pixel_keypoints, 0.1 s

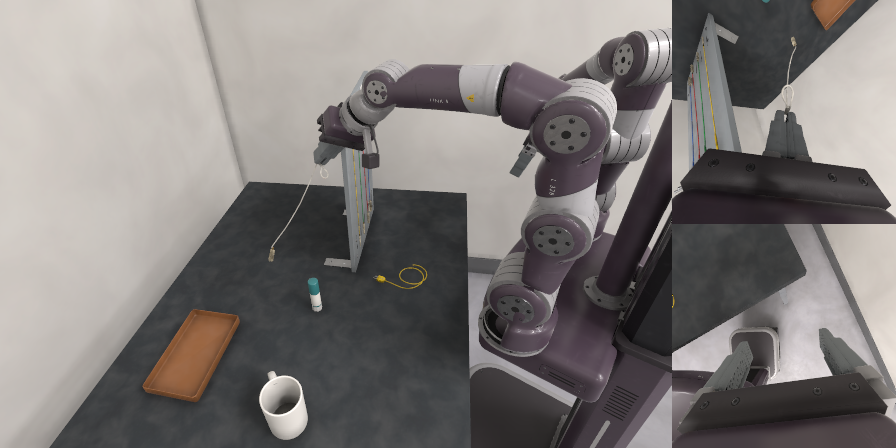R 516 -171 1144, -19 67 71, 52 -55 65, 94. L -29 -138 831, -50 38 78, -86 -10 -50, 3. Base. Camera 789, -9 -79 -60

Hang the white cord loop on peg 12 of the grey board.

R706354500678422500687394500 L535361527500412524512418523 B500500500
